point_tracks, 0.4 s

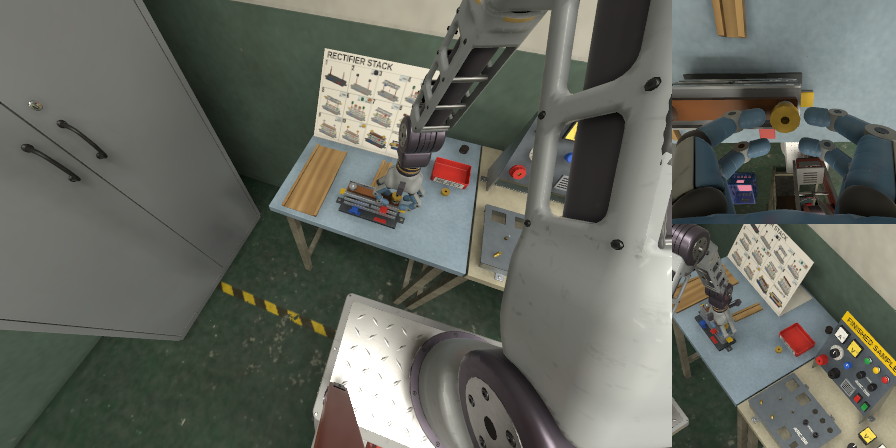R 178 -67 703, 0 48 88, 94 31 -17, 37, tips 18 -25 130, 18 28 130, -18 23 130, -18 -23 130. Camera 1502, 0 -48 -88
0: (403.7, 175.0, 0.597)
1: (384.4, 198.4, 0.707)
2: (402.7, 203.8, 0.698)
3: (0.018, -0.025, 0.130)
4: (0.018, 0.028, 0.130)
5: (-0.018, 0.023, 0.130)
6: (-0.018, -0.023, 0.130)

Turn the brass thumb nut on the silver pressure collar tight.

0: (409.5, 174.9, 0.598)
1: (391.4, 205.0, 0.696)
2: (405.0, 197.0, 0.710)
4: (0.018, 0.025, 0.130)
5: (-0.018, 0.024, 0.130)
6: (-0.018, -0.024, 0.130)
